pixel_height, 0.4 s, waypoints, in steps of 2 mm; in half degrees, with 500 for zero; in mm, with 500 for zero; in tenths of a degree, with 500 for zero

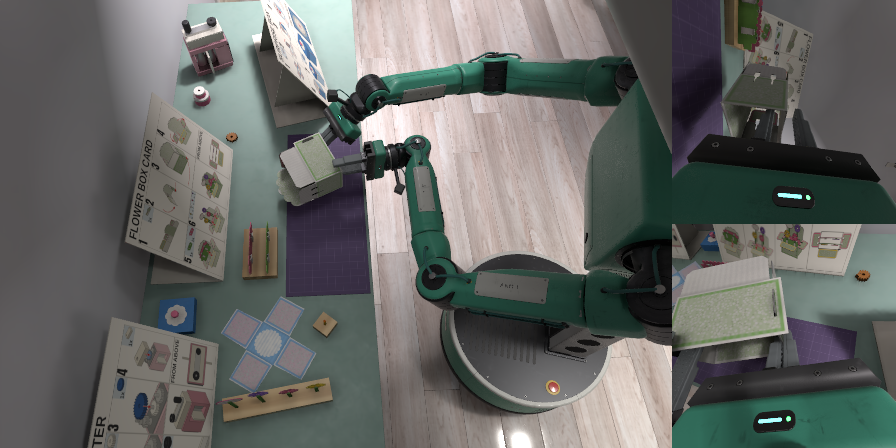R -73 1076 788, -70 63 -35, -45 0 90, 1. L -19 1031 689, -98 1 -19, -1 -100 1, 27. Base. Camera 1989, -2 89 45, 100 2 0

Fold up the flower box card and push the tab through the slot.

R316146457498494502499 L352168474501500501500 B500500500
